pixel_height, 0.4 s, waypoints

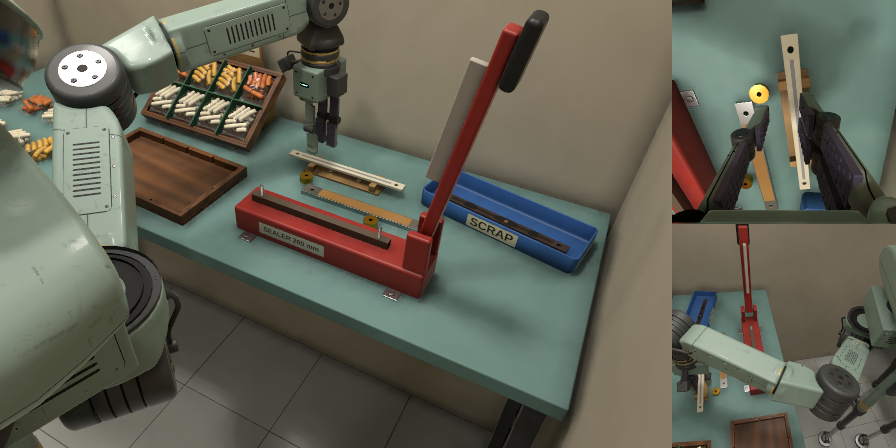R -18 497 847, 0 100 -1, 59 1 81, 30. Base. Camera 577, 2 64 77, 100 -3 0

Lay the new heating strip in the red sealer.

R318147052501485499499 B500500500
